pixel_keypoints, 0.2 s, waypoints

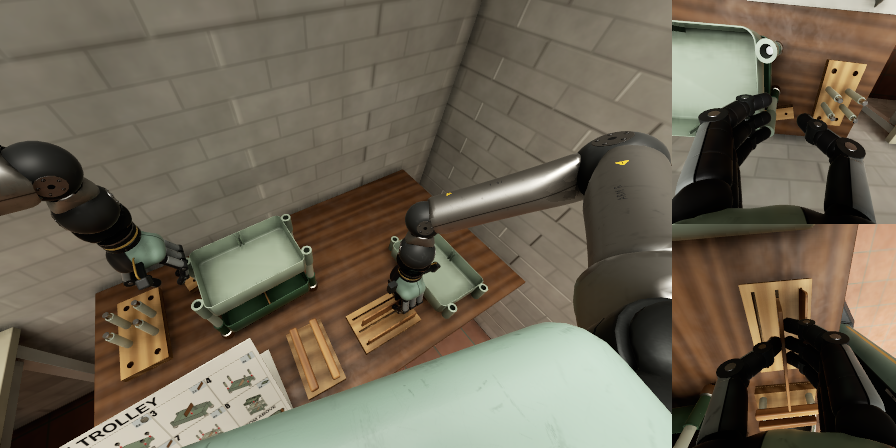R 182 215 735, 3 67 74, 48 64 -60, 0, tips 0 -10 144, 23 7 146, 0 7 146, -23 7 146. L -380 118 582, -1 60 80, -86 41 -32, 30, tips 0 24 145, 23 -22 146, 0 -23 146, -23 -23 146. Base. Camera 830, 0 -61 -79

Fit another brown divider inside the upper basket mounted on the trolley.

R572564436563596444567605443t500511495i500494497m500493497r500495498 L280548490302598488329580493t500500500i500500500m500500500r500500500 B500500500
